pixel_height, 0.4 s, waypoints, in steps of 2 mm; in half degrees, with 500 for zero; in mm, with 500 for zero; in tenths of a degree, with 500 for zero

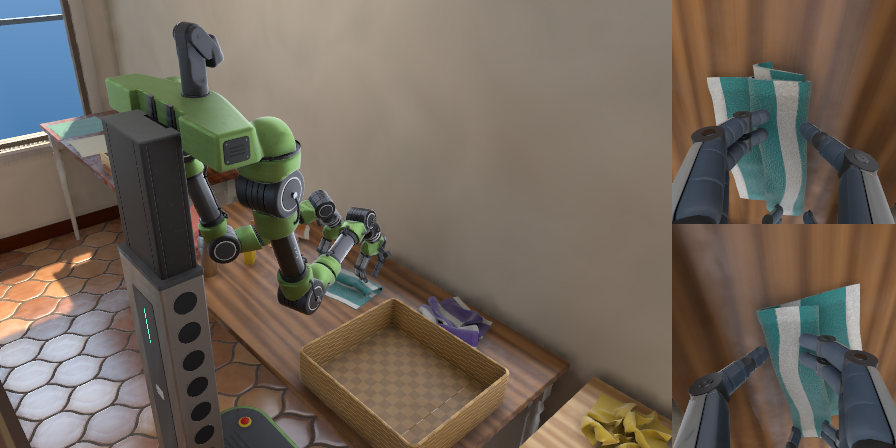R 123 1062 1572, -8 99 -7, -76 -11 -64, 33, tips 0 -26 145, 12 25 147, -12 24 147. L -4 1063 1675, -8 99 -7, 75 11 65, 33, tips 0 26 146, 12 -24 147, -12 -25 147. Base. Camera 1920, 0 48 88, 100 -1 0

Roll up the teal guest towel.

R371280413483500520499t500500500i500500500m500499500 L333264413483500520501t500500500i500500500m500501500 B500500500
